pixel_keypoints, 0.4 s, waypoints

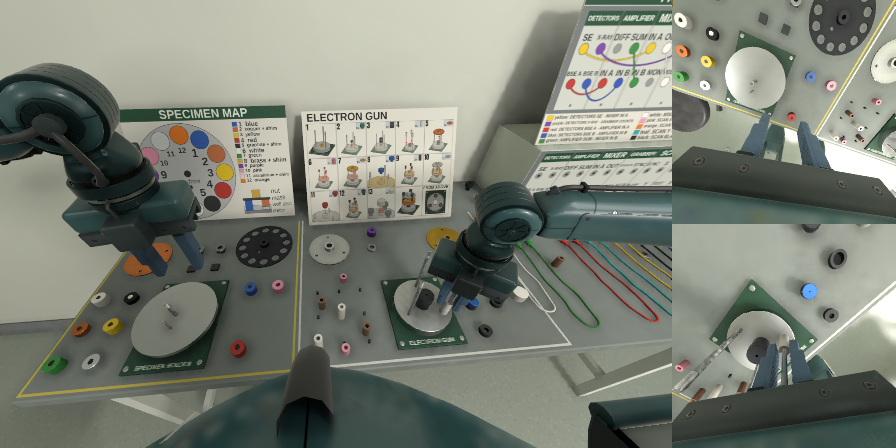R 209 140 434, -1 74 67, 87 34 -36, 17. L -228 57 343, 0 73 68, 97 -16 17, 40. Base. Camera 465, 0 -74 -68

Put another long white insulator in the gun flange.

R639548495601603499625619493 L293454495
